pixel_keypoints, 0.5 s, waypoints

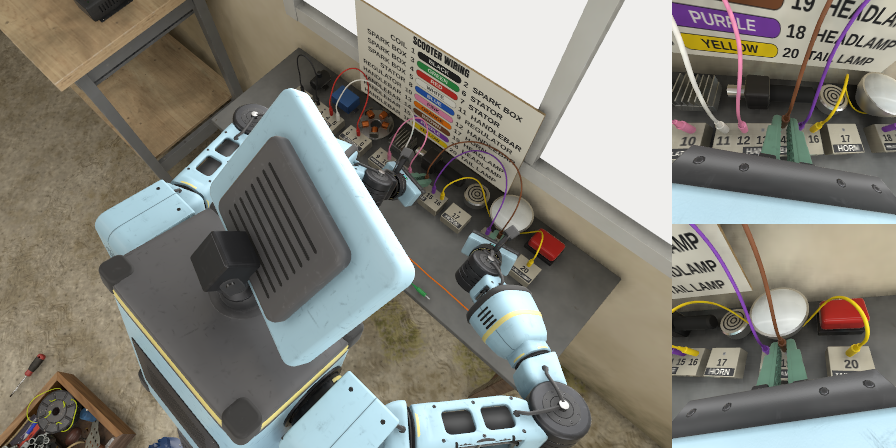R 395 32 1170, 48 -33 81, 83 47 -30, 10. L 228 -114 1254, 69 -15 71, 55 74 -38, 10. Base. Camera 1189, -10 -41 -91

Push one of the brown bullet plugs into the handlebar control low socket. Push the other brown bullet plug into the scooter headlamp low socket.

R649547504656515503664521505 L559440502589438503584429500 B500500500
